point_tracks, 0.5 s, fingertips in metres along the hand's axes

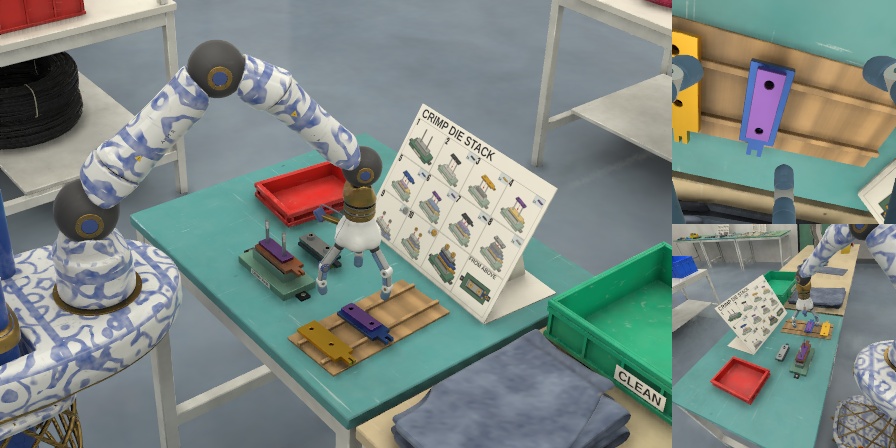R 38 109 2011, -3 85 53, 91 -19 37, 118, tips 0 -68 147, 58 33 147, -58 33 147. Base. Camera 1279, 1 -84 -55
0: (357.5, 226.9, 1.948)
1: (321.9, 287.0, 1.986)
2: (386.5, 271.9, 2.037)
3 thumb: (0.000, -0.068, 0.147)
4 index: (0.058, 0.033, 0.147)
5 middle: (-0.058, 0.033, 0.147)
base: (0.000, 0.000, 0.000)

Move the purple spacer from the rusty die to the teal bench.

0: (307.3, 179.6, 1.991)
1: (282.0, 227.4, 2.067)
2: (331.5, 236.5, 2.045)
3 thumb: (0.000, -0.054, 0.147)
4 index: (0.039, 0.022, 0.146)
5 middle: (-0.039, 0.023, 0.146)
